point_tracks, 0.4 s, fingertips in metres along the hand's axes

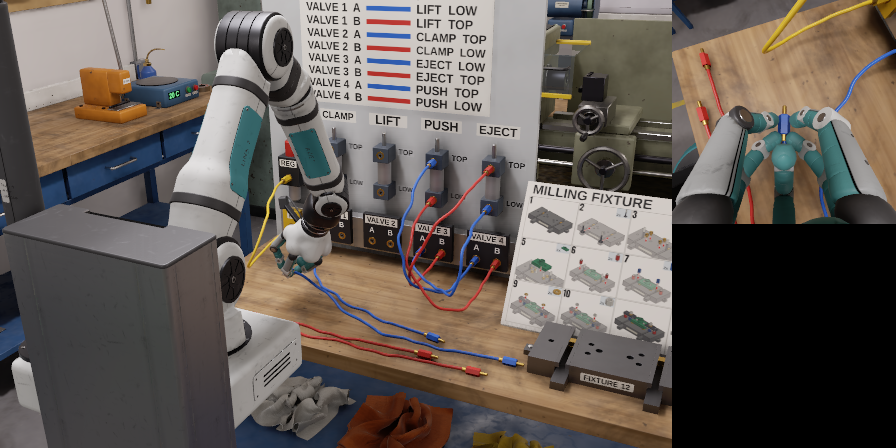R -93 97 1682, -33 61 72, 91 42 5, 21, tips 0 -24 147, 23 -7 147, 5 10 145, 12 -17 93, -11 -2 145. Base. Camera 799, -3 -93 -38
0: (309.0, 234.5, 1.595)
1: (283.6, 263.7, 1.681)
2: (300.9, 271.6, 1.683)
3 thumb: (0.000, -0.024, 0.147)
4 index: (0.023, -0.007, 0.147)
5 middle: (0.005, 0.010, 0.145)
6 ring: (0.012, -0.017, 0.093)
7 little: (-0.011, -0.002, 0.145)
base: (0.000, 0.000, 0.000)

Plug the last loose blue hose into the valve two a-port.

0: (312.7, 225.6, 1.612)
1: (300.7, 255.2, 1.709)
2: (315.6, 262.9, 1.701)
3 thumb: (0.000, -0.024, 0.146)
5 middle: (-0.005, 0.004, 0.139)
6 ring: (0.012, -0.017, 0.094)
7 little: (-0.001, 0.003, 0.139)
